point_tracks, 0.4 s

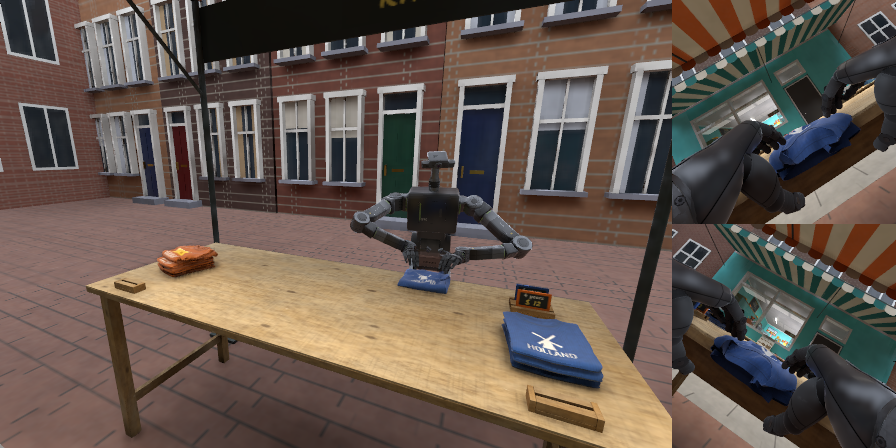R 386 217 1486, -7 78 -63, -14 -63 -76, 75, tips 15 2 125, 21 91 126, 4 92 125, -12 92 122, -28 92 108. L 500 228 1437, -54 73 -43, 35 65 67, 75, tips 15 -2 124, 21 -92 126, 4 -92 125, -13 -92 121, -28 -94 107. Base. Camera 545, 0 -98 -22
0: (412.3, 247.4, 1.562)
1: (413.9, 272.7, 1.523)
2: (415.0, 262.6, 1.450)
3: (0.015, 0.002, 0.125)
4: (0.021, 0.091, 0.126)
5: (0.004, 0.092, 0.125)
6: (-0.012, 0.092, 0.122)
7: (-0.028, 0.092, 0.108)
10: (451.2, 252.0, 1.488)
11: (442.8, 277.0, 1.469)
12: (440.4, 266.0, 1.405)
13: (0.015, -0.002, 0.124)
14: (0.021, -0.092, 0.126)
15: (0.004, -0.092, 0.125)
16: (-0.013, -0.092, 0.121)
17: (-0.028, -0.094, 0.107)
base: (0.000, 0.000, 0.000)

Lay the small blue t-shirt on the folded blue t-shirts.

0: (412.1, 250.2, 1.562)
1: (413.5, 275.6, 1.516)
2: (414.8, 263.5, 1.444)
3: (0.015, -0.001, 0.125)
4: (0.021, 0.094, 0.126)
5: (0.004, 0.094, 0.125)
6: (-0.012, 0.095, 0.122)
7: (-0.028, 0.096, 0.107)
10: (451.0, 254.9, 1.488)
11: (442.6, 279.9, 1.461)
12: (440.3, 267.0, 1.399)
13: (0.015, 0.000, 0.124)
14: (0.021, -0.095, 0.126)
15: (0.004, -0.095, 0.125)
16: (-0.013, -0.095, 0.121)
17: (-0.028, -0.095, 0.107)
